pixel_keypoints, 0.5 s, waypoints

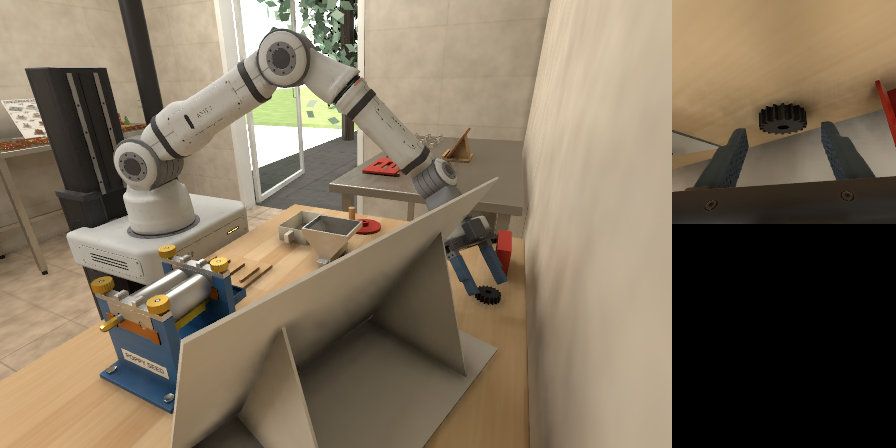R 280 109 656, 35 89 -29, 88 -20 44, 66. Base. Camera 1245, -2 -92 -39

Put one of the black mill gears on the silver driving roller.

R621515501634611501665592501 B500500500
